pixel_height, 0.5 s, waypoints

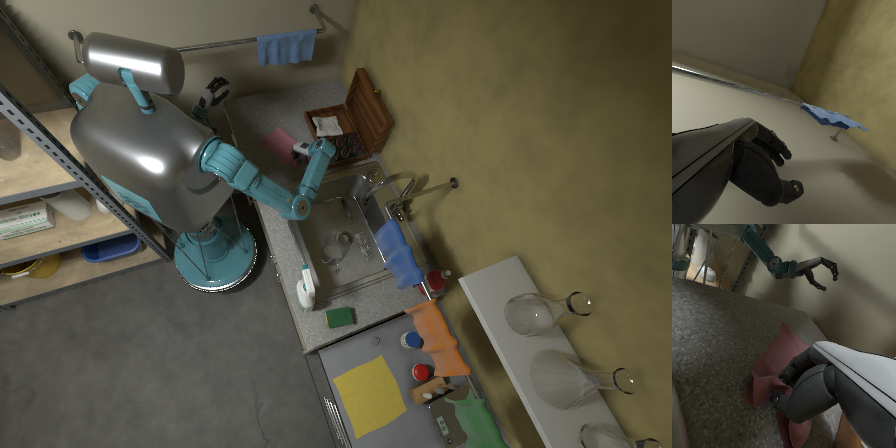R 21 1265 862, -5 100 3, -74 -6 67, 5, tips 16 41 121, 21 58 123, 4 63 124. L -308 1118 1098, 66 3 75, -1 100 -3, 33, tips 15 -23 124, 21 -71 125, 4 -71 125. Base. Camera 1278, 14 91 40, 99 -15 0

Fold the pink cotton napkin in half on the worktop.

R298159012501500501495t501509498i499493499m500494499 L225086160500500500499t500500500i500501500m500500500
